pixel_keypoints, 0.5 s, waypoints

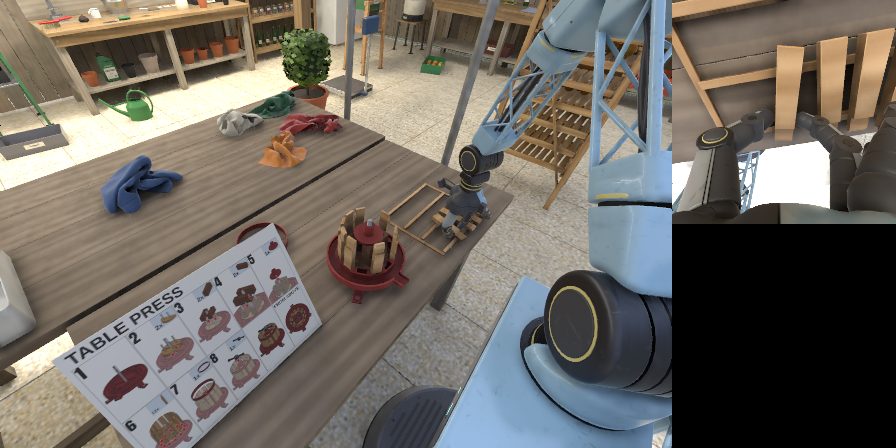R 391 17 1019, 3 70 71, 82 -42 38, 29, tips 0 -27 176, 30 125 157, 0 25 178, -30 125 157. Camera 744, 2 -72 -70

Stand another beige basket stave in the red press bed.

R628463496613508499621500496t500503500i500497503m500497500r500497503
